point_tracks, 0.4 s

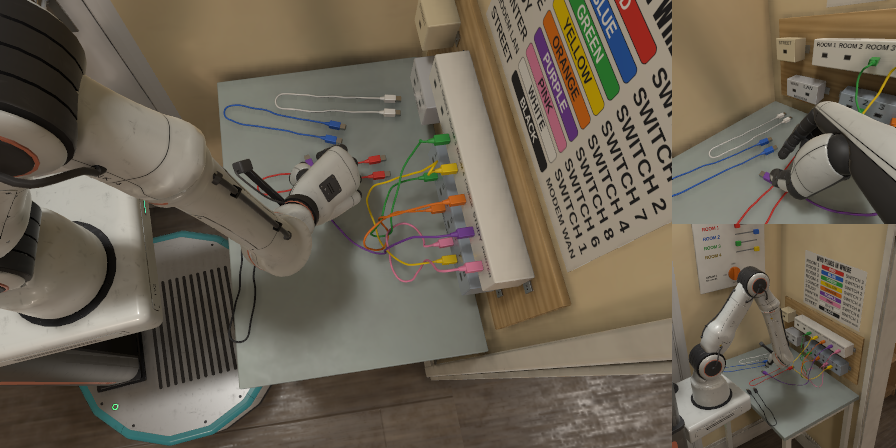R -45 -122 919, -24 -25 94, 85 -52 8, 8, tips 21 46 177, 22 88 178, 9 62 106, -14 57 94, -30 56 85. Camera 920, -1 -32 -95
0: (325.7, 169.9, 0.806)
1: (306.1, 164.9, 0.917)
2: (318.2, 157.8, 0.920)
3: (0.021, 0.046, 0.177)
4: (0.022, 0.088, 0.178)
5: (0.009, 0.062, 0.106)
6: (-0.014, 0.057, 0.094)
7: (-0.030, 0.056, 0.085)

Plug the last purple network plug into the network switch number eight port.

0: (323.6, 178.8, 0.863)
1: (304.5, 166.3, 0.970)
2: (317.0, 162.3, 0.974)
4: (0.022, 0.087, 0.178)
